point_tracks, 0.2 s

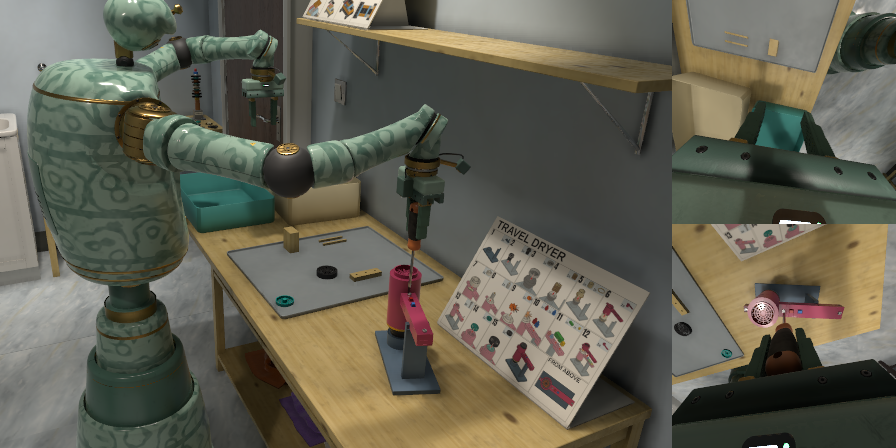R 165 11 1252, -3 93 37, 36 36 -86, 33. L -211 -298 1778, -3 93 37, -89 14 -43, 50. Base. Camera 792, 3 -93 -38
0: (420.3, 172.0, 1.207)
1: (409.4, 223.5, 1.275)
2: (421.7, 232.9, 1.229)
10: (261.8, 78.5, 1.734)
11: (251.0, 121.3, 1.763)
12: (273.7, 119.6, 1.793)
base: (0.000, 0.000, 0.000)

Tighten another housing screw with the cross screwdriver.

0: (419.5, 172.0, 1.209)
1: (405.8, 225.4, 1.267)
2: (423.7, 230.8, 1.242)
10: (261.9, 78.5, 1.734)
11: (251.0, 121.3, 1.763)
12: (273.8, 119.6, 1.794)
